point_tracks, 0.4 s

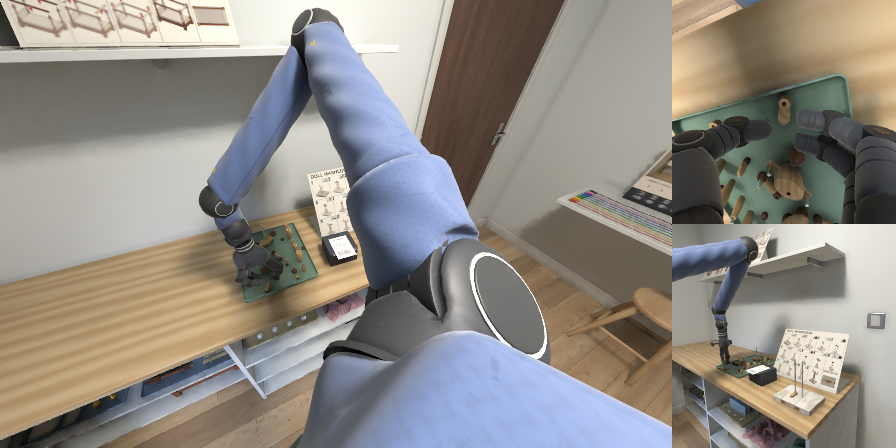R -257 203 809, 12 74 66, -99 15 2, 24, tips 0 -25 158, 15 22 160, -15 22 160. Base. Head -56 40. Camera 723, 0 -76 -64
0: (251.5, 258.1, 0.730)
1: (269.7, 278.4, 0.809)
2: (257.7, 280.2, 0.809)
3: (0.000, -0.025, 0.158)
4: (0.015, 0.022, 0.160)
5: (-0.015, 0.022, 0.160)
base: (0.000, 0.000, 0.000)
head: (-0.981, 0.695)

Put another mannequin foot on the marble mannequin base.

0: (252.7, 260.9, 0.730)
1: (270.5, 281.2, 0.809)
2: (258.5, 283.0, 0.809)
3: (0.000, -0.024, 0.159)
4: (0.015, 0.022, 0.161)
base: (0.000, 0.000, 0.001)
head: (-0.978, 0.695)
